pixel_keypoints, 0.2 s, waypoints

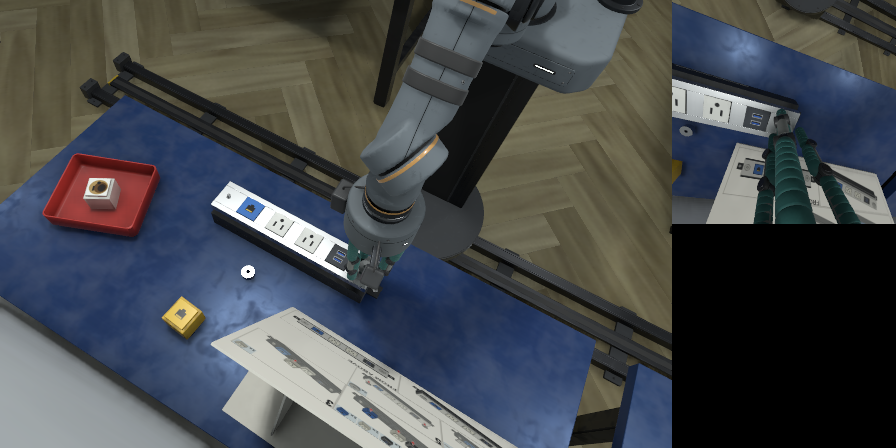R 49 69 741, -8 49 87, 85 -42 31, 36. Camera 751, 8 -48 -87

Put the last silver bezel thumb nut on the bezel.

R540501476514567479542543480
